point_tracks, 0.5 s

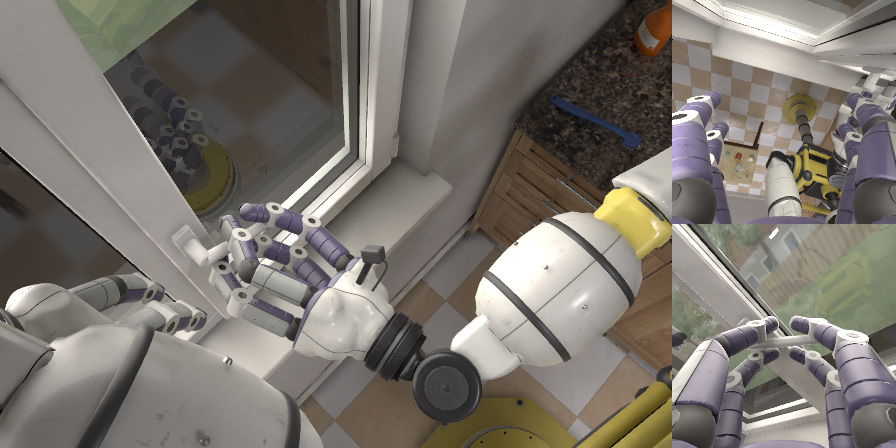R -135 20 826, -81 -53 24, 48 -37 79, 17, tips 29 -20 234, 29 22 234, -29 21 235, -29 -21 235. L -243 184 629, 3 37 93, 51 -81 30, 202, tips 29 117 235, 29 -117 234, -29 -117 234, -29 117 234. Camera 2254, -3 -37 -93
0: (307.1, 285.7, 0.797)
1: (229.2, 242.7, 0.812)
2: (245.6, 232.2, 0.841)
3: (0.029, -0.020, 0.234)
4: (0.029, 0.022, 0.234)
5: (-0.029, 0.021, 0.235)
6: (-0.029, -0.021, 0.235)
10: (50.6, 384.6, 0.518)
11: (166.9, 308.3, 0.663)
12: (34.8, 497.5, 0.596)
13: (0.029, 0.117, 0.235)
14: (0.029, -0.117, 0.234)
15: (-0.029, -0.117, 0.234)
16: (-0.029, 0.117, 0.234)

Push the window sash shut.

0: (295.3, 303.1, 0.817)
1: (218.7, 260.8, 0.827)
2: (230.0, 258.1, 0.860)
3: (0.029, -0.021, 0.234)
4: (0.029, 0.019, 0.235)
5: (-0.029, 0.021, 0.234)
6: (-0.029, -0.021, 0.234)
10: (47.8, 384.9, 0.519)
11: (164.7, 308.5, 0.663)
12: (32.7, 497.4, 0.597)
